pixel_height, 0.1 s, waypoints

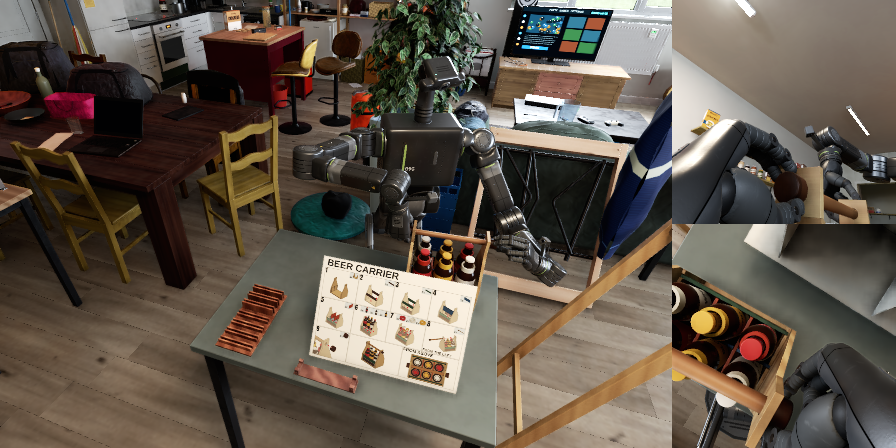R 246 757 1015, 39 64 67, -16 76 -63, 14, tips 14 26 124, 16 65 125, 6 45 63, -10 43 56, -22 41 51. L 507 760 952, -96 -1 27, 12 89 45, 23, tips 16 -28 125, 24 -66 125, 5 -67 125, -10 -43 56, -22 -42 51. Base. Camera 993, 1 59 81, 100 -1 0

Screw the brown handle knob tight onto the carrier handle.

R408230236504501499487t506534487i505467485m500500500r500500500l501499500 L495244232466500510486t502467486i497519493m500515494r500500500l500500500 B500500500
